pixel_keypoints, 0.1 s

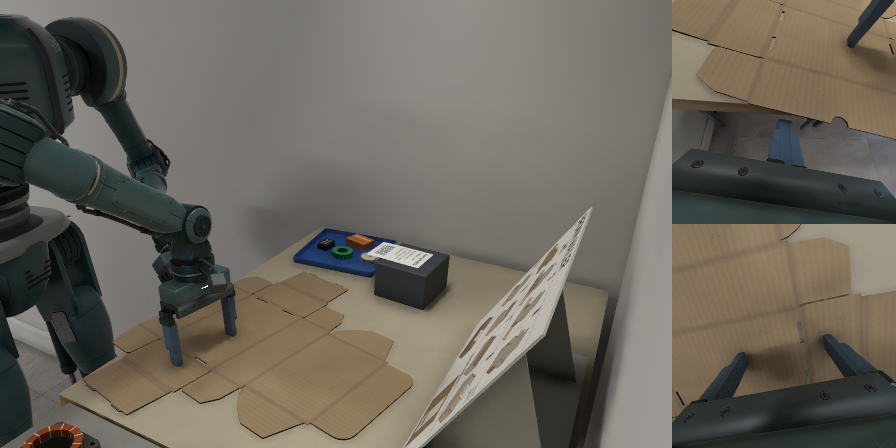R -219 198 957, 7 95 30, -62 28 -74, 104. L -261 155 1164, 54 83 -14, -61 28 -74, 0. Base. Camera 1408, 3 -93 -37

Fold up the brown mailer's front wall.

R358584506395658509335708505 L346531496371609493380602497 B500500500
